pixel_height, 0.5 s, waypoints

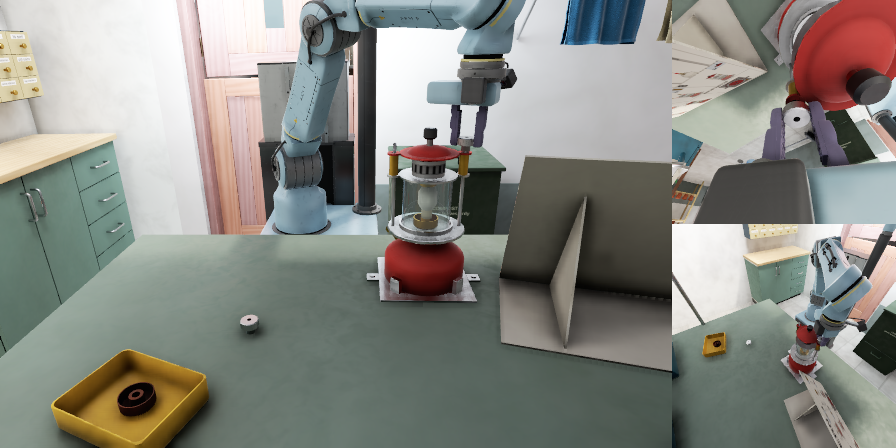R 217 146 687, 0 100 -1, -85 0 52, 25. Base. Camera 405, -1 39 92, 100 3 0

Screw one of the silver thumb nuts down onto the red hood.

R467138259500622499492 B500500500
